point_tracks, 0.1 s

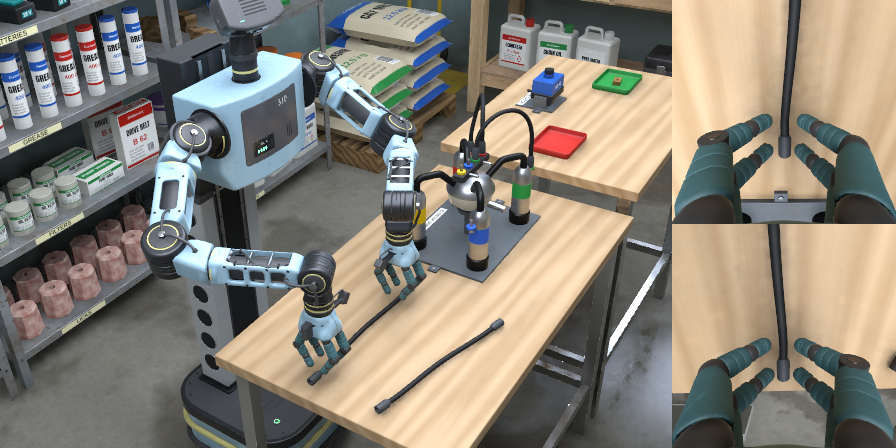R -27 279 1689, 4 84 54, 81 29 -52, 23, tips 19 -20 130, 19 18 129, -19 18 130, -19 -19 129. L 146 146 1883, 5 84 54, -80 -28 52, 24, tips 19 21 130, 19 -20 130, -19 -20 130, -19 20 130. Base. Camera 1179, -5 -84 -54
0: (318.8, 313.3, 1.625)
1: (313.6, 355.2, 1.700)
2: (330.2, 363.0, 1.678)
3: (0.019, -0.020, 0.130)
4: (0.019, 0.018, 0.129)
5: (-0.019, 0.018, 0.130)
6: (-0.019, -0.019, 0.129)
10: (398.3, 243.5, 1.818)
11: (390.8, 283.7, 1.895)
12: (407.2, 290.0, 1.872)
13: (0.019, 0.021, 0.130)
14: (0.019, -0.020, 0.130)
15: (-0.019, -0.020, 0.130)
16: (-0.019, 0.020, 0.130)
base: (0.000, 0.000, 0.000)

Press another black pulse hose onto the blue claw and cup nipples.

0: (319.5, 320.7, 1.635)
1: (313.1, 361.4, 1.713)
2: (332.3, 370.5, 1.687)
3: (0.019, -0.023, 0.131)
4: (0.019, 0.023, 0.131)
5: (-0.019, 0.023, 0.131)
6: (-0.019, -0.023, 0.131)
10: (398.5, 250.4, 1.829)
11: (389.9, 289.8, 1.907)
12: (408.6, 297.0, 1.880)
13: (0.019, 0.024, 0.131)
14: (0.019, -0.024, 0.131)
15: (-0.019, -0.023, 0.131)
16: (-0.019, 0.024, 0.131)
